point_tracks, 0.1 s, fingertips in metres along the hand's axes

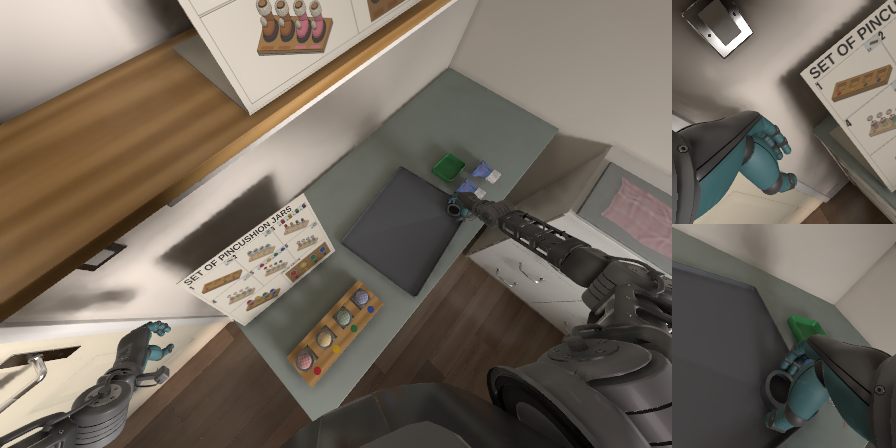R 494 -60 935, 0 36 93, -7 -93 35, 66, tips 15 6 124, 24 88 125, 7 87 126, -10 40 66. L -449 305 592, -2 37 93, 58 76 -29, 29, tips 15 -25 124, 24 -69 125, 6 -69 126, -10 -40 66. Base. Head -19 69. Camera 871, 0 -36 -93
0: (469.5, 195.2, 0.823)
1: (456.0, 218.3, 0.920)
2: (450.6, 199.5, 0.950)
3 thumb: (0.015, 0.006, 0.124)
4 index: (0.024, 0.088, 0.125)
5 middle: (0.007, 0.087, 0.126)
6 ring: (-0.010, 0.040, 0.066)
10: (126.7, 344.5, 0.481)
11: (168.4, 346.8, 0.585)
12: (161.8, 330.0, 0.599)
13 thumb: (0.015, -0.025, 0.124)
14 index: (0.024, -0.069, 0.125)
15 middle: (0.006, -0.069, 0.126)
16 ring: (-0.010, -0.040, 0.066)
base: (0.000, 0.000, 0.000)
head: (-0.335, 1.199)

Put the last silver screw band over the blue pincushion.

0: (469.7, 195.1, 0.823)
1: (456.1, 217.9, 0.920)
2: (450.9, 199.6, 0.950)
3 thumb: (0.015, 0.009, 0.124)
4 index: (0.024, 0.085, 0.125)
5 middle: (0.006, 0.084, 0.126)
6 ring: (-0.010, 0.041, 0.065)
10: (126.8, 344.5, 0.481)
11: (168.5, 346.9, 0.585)
12: (161.8, 329.9, 0.599)
14 index: (0.023, -0.069, 0.126)
head: (-0.334, 1.199)
